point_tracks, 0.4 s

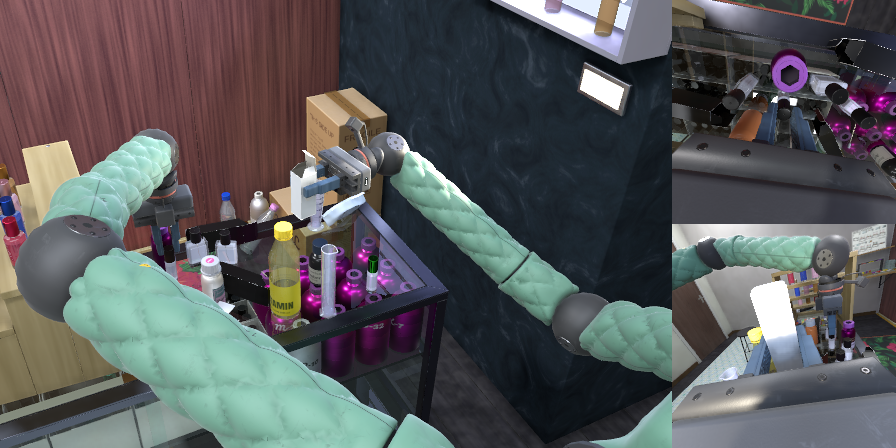R -62 -72 1288, -80 33 -49, -60 -48 64, 34. L -328 43 1342, -2 81 58, 93 -20 31, 20. Base. Camera 916, 2 -81 -59
0: (352.7, 165.9, 1.348)
1: (310.4, 191.0, 1.271)
2: (294.2, 178.3, 1.306)
10: (159.1, 193.9, 1.272)
11: (177.3, 243.1, 1.348)
12: (156.7, 247.4, 1.336)
base: (0.000, 0.000, 0.000)

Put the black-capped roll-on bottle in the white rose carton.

0: (352.7, 165.8, 1.348)
1: (309.7, 190.5, 1.272)
2: (294.9, 178.8, 1.304)
10: (157.2, 171.0, 1.241)
11: (174.3, 222.9, 1.317)
12: (156.6, 226.5, 1.306)
